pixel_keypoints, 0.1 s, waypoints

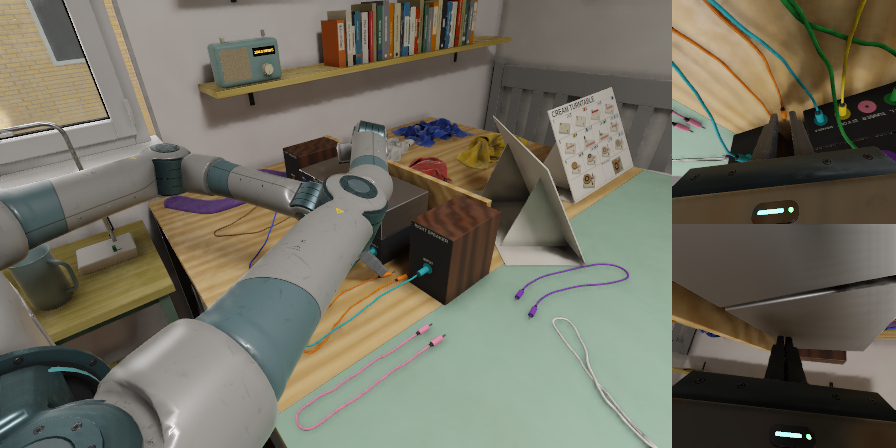R 61 -185 1086, -6 4 100, -99 12 -6, 3. L 102 104 877, 59 56 58, -35 -48 81, 21. Base. Camera 595, -7 -85 -53

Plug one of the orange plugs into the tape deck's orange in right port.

R523401510524415509514418508 L519531519542562517549577518 B500500500
